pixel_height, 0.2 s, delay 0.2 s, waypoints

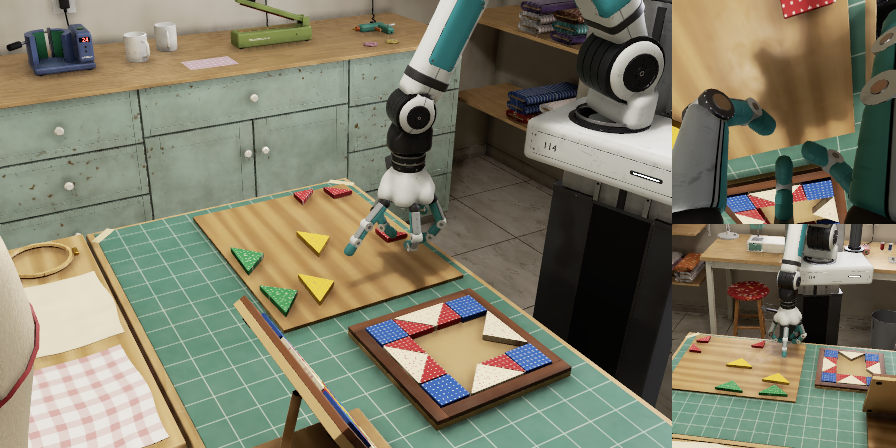R 130 657 1175, 0 100 -1, 75 -1 -66, 36, tips 0 -26 133, 111 -36 131, 15 21 133, -15 21 133, -111 -36 130. Base. Camera 727, 0 47 88, 100 -1 0

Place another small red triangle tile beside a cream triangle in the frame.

R374211069501544501501t500499500i502499498m500500500r500500500l499500499 B501500500
